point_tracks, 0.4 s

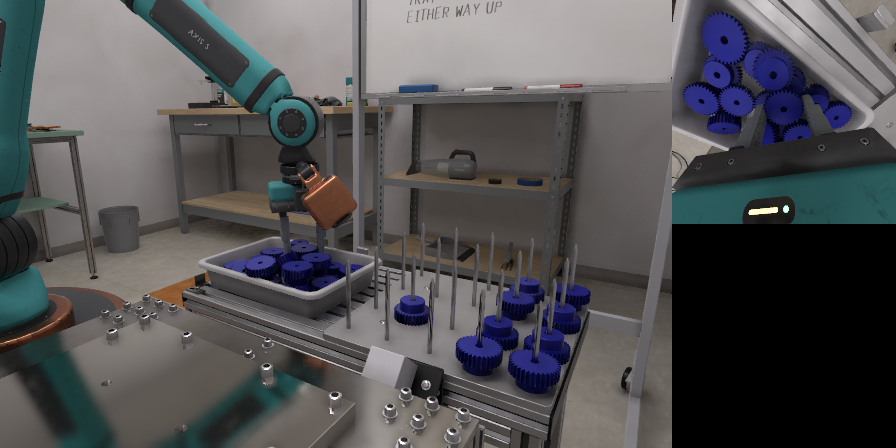R -58 41 827, 3 96 27, 98 -9 20, 50. Camera 300, -1 -97 -25
0: (299.5, 180.8, 0.794)
1: (283.7, 247.6, 0.820)
2: (321.9, 243.7, 0.834)

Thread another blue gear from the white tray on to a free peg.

0: (299.4, 156.2, 0.783)
1: (285.5, 224.4, 0.810)
2: (319.7, 221.4, 0.823)
